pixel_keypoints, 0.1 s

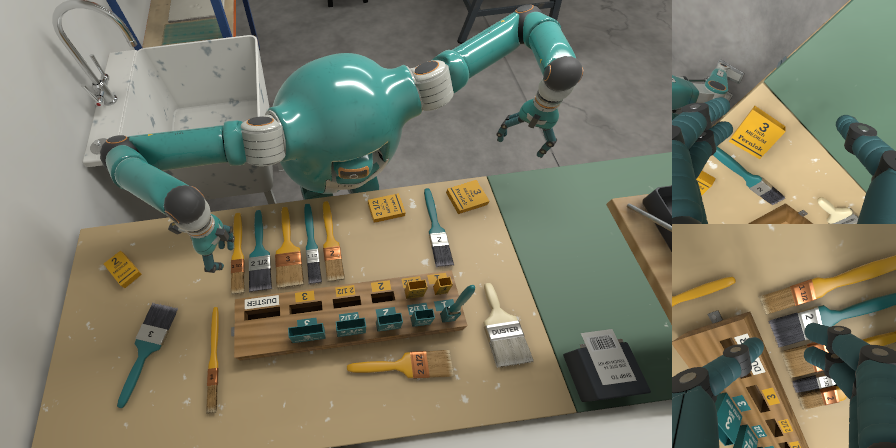R -276 75 919, 4 48 88, 14 -87 47, 35, tips 0 -27 146, 12 26 147, -12 25 147. L 509 -220 1039, 5 47 88, 80 51 -31, 92, tips 0 55 146, 12 -54 147, -12 -54 147. Base. Camera 1010, -5 -47 -88

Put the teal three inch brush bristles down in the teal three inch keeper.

R368513499382564497388530501t500500500i500500500m500501500 L702331500704394499663364501t500500500i500500500m500500500 B500500500
